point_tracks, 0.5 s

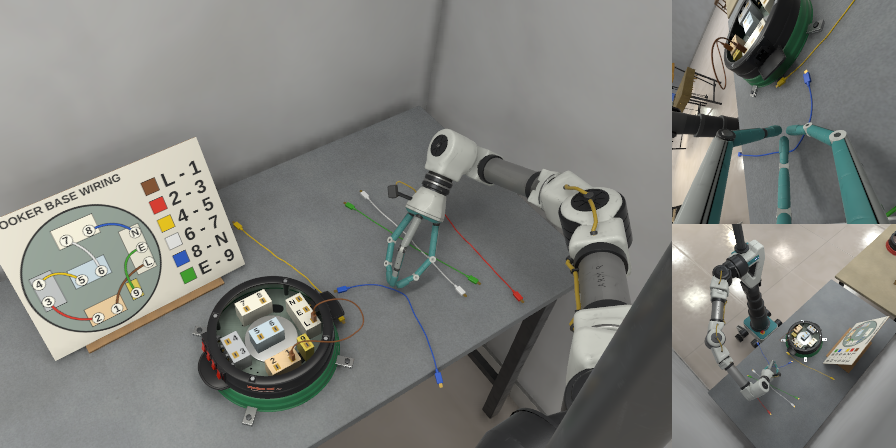R 123 118 1315, -39 92 10, 33 4 94, 8, tips 0 -10 199, 9 6 199, -9 5 199. Base. Camera 1127, 1 -64 -77
0: (417.1, 227.0, 1.304)
1: (392.4, 280.0, 1.302)
2: (395.7, 279.4, 1.329)
3: (0.000, -0.010, 0.199)
4: (0.009, 0.006, 0.199)
5: (-0.009, 0.005, 0.199)
base: (0.000, 0.000, 0.000)

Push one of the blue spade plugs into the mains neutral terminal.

0: (409.8, 231.9, 1.285)
1: (375.3, 278.3, 1.309)
2: (382.5, 278.4, 1.332)
